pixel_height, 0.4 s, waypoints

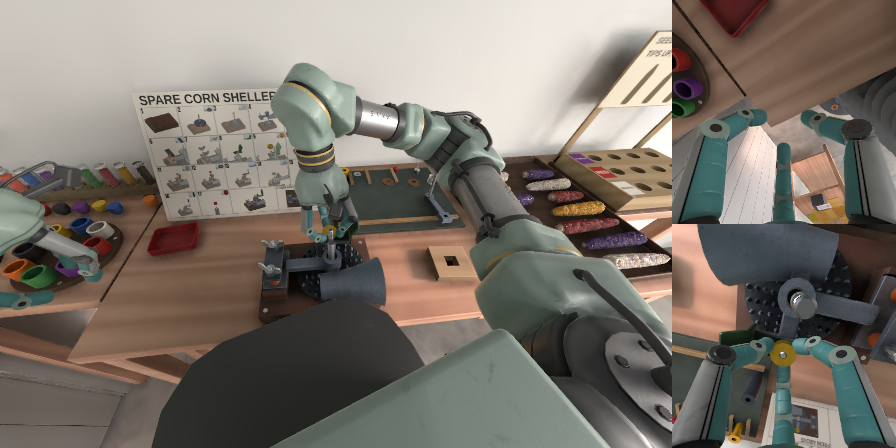R -14 349 305, 11 99 -9, -97 12 22, 24, tips 0 -21 147, 17 10 146, -18 9 146. L -385 288 163, -1 100 1, 99 1 11, 45, tips 0 30 146, 27 -15 147, -26 -16 146. Base. Head -22 47. Camera 436, 0 73 68, 100 0 0

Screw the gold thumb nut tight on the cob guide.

R328229087500498500506t500497500i502501500m498501500 L066275148500500500501t500500500i500500500m500500500 B500500500
